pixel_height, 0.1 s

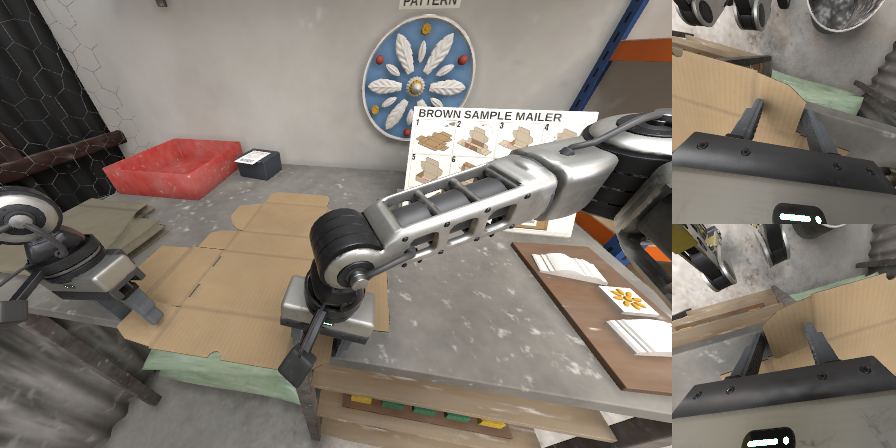R -26 356 166, -17 99 3, -97 -17 15, 57. L -338 355 211, 17 99 -3, -97 17 14, 56. Base. Head 0 37. Camera 374, 0 61 80, 100 0 0

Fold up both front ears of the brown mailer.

R311335035502500513499 L137309036499500487500
